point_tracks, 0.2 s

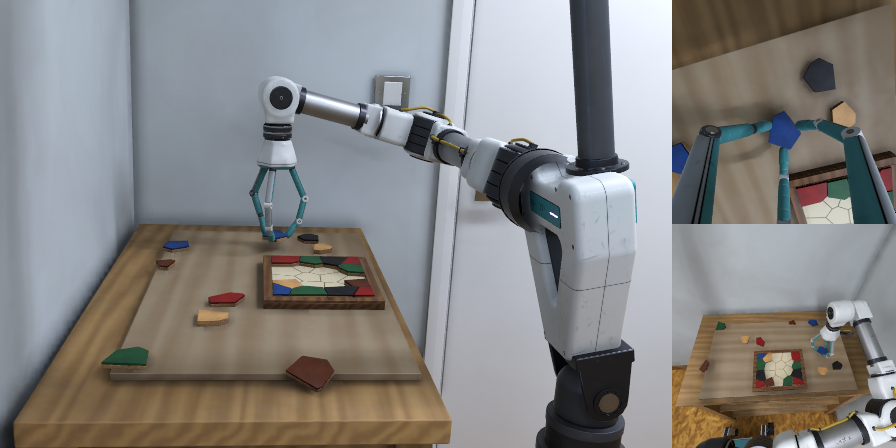R -130 20 1601, -4 97 25, 77 19 -61, 42, tips 0 -27 199, 23 13 199, -24 13 199. Base. Camera 476, 4 -97 -25
0: (275.4, 177.1, 1.571)
1: (263.9, 229.3, 1.620)
2: (284.6, 235.1, 1.582)
3: (0.000, -0.027, 0.199)
4: (0.023, 0.013, 0.199)
5: (-0.024, 0.013, 0.199)
base: (0.000, 0.000, 0.000)

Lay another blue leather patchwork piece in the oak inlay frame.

0: (284.6, 169.4, 1.538)
1: (273.4, 224.3, 1.577)
2: (293.1, 227.4, 1.559)
3: (0.000, -0.024, 0.198)
4: (0.018, 0.011, 0.198)
5: (-0.019, 0.011, 0.198)
